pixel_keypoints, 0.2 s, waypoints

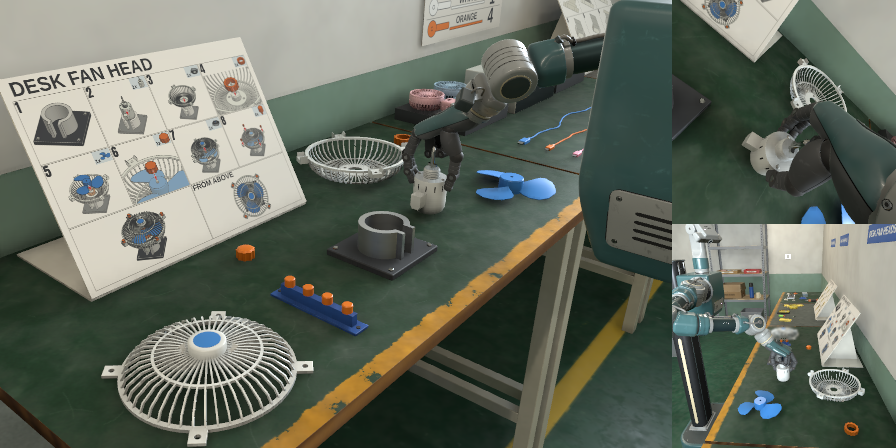R 160 -76 1136, -2 90 44, -80 -28 53, 48, tips 15 15 124, 24 78 125, 6 78 125, -10 40 63, -21 39 57. Base. Camera 478, 2 -90 -43

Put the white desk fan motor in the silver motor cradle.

R601316494609426498580414491t504544484i498473494m500478493r500500499l500500499
